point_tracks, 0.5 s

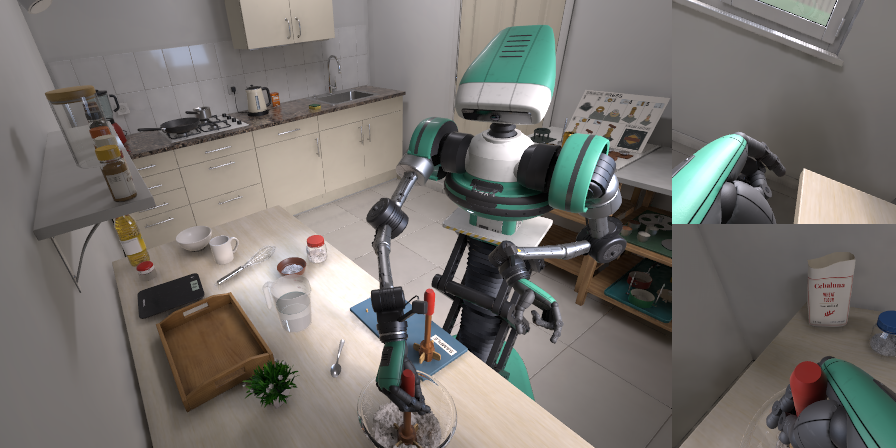R 172 365 743, 62 79 0, -65 51 -56, 0, tips 14 54 120, 23 45 123, 5 38 119, -11 43 55, -22 42 51. L 485 264 906, -32 88 -34, -89 -15 43, 38, tips 15 -10 124, 15 -83 125, 6 -43 74, -10 -40 66, -21 -39 60. Base. Camera 855, -8 -87 -49
0: (384.4, 359.7, 0.742)
1: (424.4, 403.2, 0.748)
2: (419.1, 411.2, 0.737)
3: (0.014, 0.054, 0.120)
4: (0.023, 0.045, 0.123)
5: (0.005, 0.038, 0.119)
6: (-0.011, 0.043, 0.055)
7: (-0.022, 0.042, 0.051)
10: (541.9, 285.5, 0.947)
11: (522.3, 328.9, 0.919)
12: (549.1, 335.6, 0.893)
13: (0.015, -0.010, 0.124)
14: (0.015, -0.083, 0.125)
15: (0.006, -0.043, 0.074)
16: (-0.010, -0.040, 0.066)
17: (-0.021, -0.039, 0.060)
base: (0.000, 0.000, 0.000)

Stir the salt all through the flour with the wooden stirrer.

0: (388.0, 339.7, 0.782)
1: (423.3, 387.0, 0.776)
2: (416.7, 393.2, 0.767)
3: (0.016, 0.076, 0.106)
4: (0.017, 0.029, 0.114)
5: (0.004, 0.030, 0.113)
6: (-0.010, 0.043, 0.055)
10: (541.7, 285.3, 0.948)
11: (522.2, 328.7, 0.919)
12: (548.8, 335.3, 0.894)
17: (-0.021, -0.039, 0.059)
